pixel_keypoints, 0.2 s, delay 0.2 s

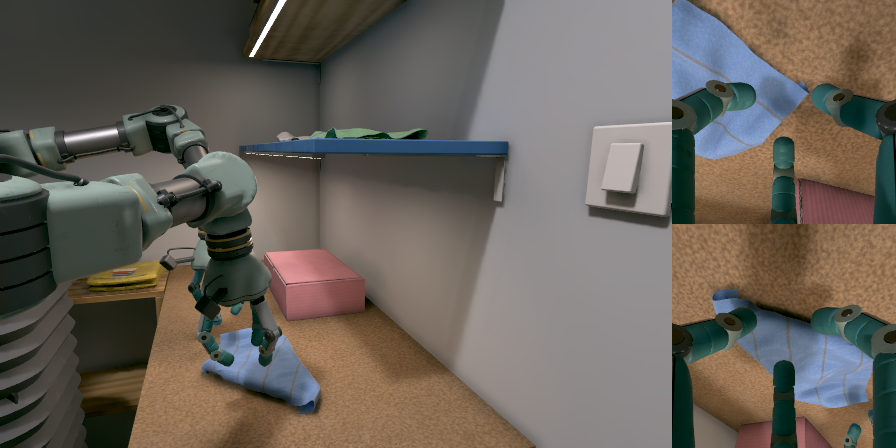R -125 181 604, 10 95 28, -78 -10 62, 45, tips 0 -31 147, 27 15 146, -26 15 146. L -230 173 827, 2 99 16, -93 -5 37, 46, tips 0 31 146, 27 -16 147, -27 -16 147. Base. Camera 385, 1 -99 -17

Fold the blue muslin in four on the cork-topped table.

R431587567451707555428689550t500502500i497498500m503498500 L379551431368644423396646443t500498500i496502499m504503499 B500500500
